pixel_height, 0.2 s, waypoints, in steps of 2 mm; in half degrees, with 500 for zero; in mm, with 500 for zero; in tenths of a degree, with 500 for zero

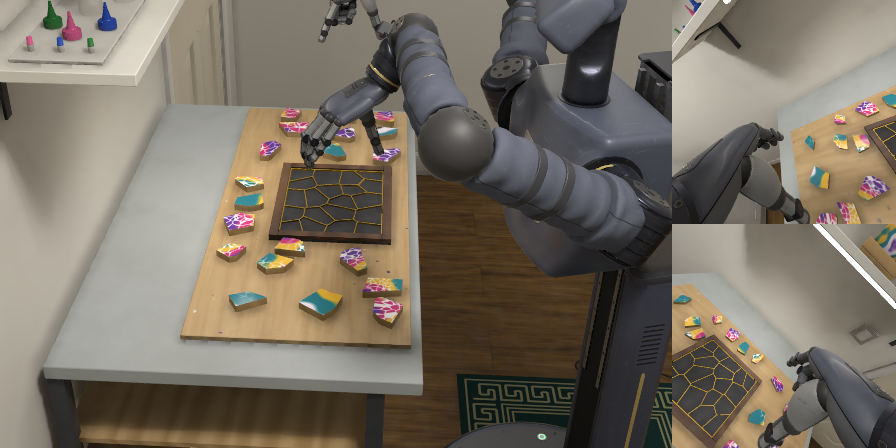R 37 697 1774, 1 100 -1, -99 1 -13, 72, tips 15 -12 123, 15 105 124, 6 44 74, -10 40 66, -21 38 60. L 19 726 1342, 0 100 0, 98 0 20, 96, tips 15 12 123, 21 -106 124, 4 -106 125, -13 -107 122, -28 -104 102. Base. Camera 1867, 1 54 84, 100 -1 0

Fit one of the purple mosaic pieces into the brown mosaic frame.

R343049558497537496501t500500500i500500500m500500500r499500500l501500500 L342150570 B500500500
